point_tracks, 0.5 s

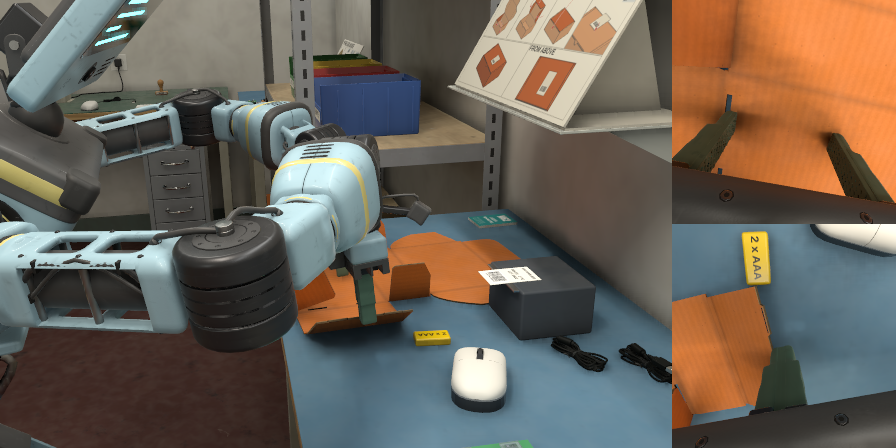R 42 121 919, 13 95 29, 23 26 -94, 0. L -1 63 1229, 11 93 34, 22 31 -92, 89. Base. Camera 474, -3 -95 -32
0: (355.6, 228.3, 0.884)
1: (364.4, 309.5, 0.928)
2: (368.5, 315.2, 0.910)
10: (326.8, 195.0, 1.188)
11: (341.7, 269.3, 1.178)
12: (328.2, 247.5, 1.279)
base: (0.000, 0.000, 0.000)

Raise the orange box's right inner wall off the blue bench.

0: (350.1, 207.5, 0.903)
1: (358.8, 287.6, 0.949)
2: (362.7, 292.8, 0.930)
10: (327.0, 198.4, 1.191)
11: (341.9, 272.5, 1.180)
12: (328.3, 250.9, 1.282)
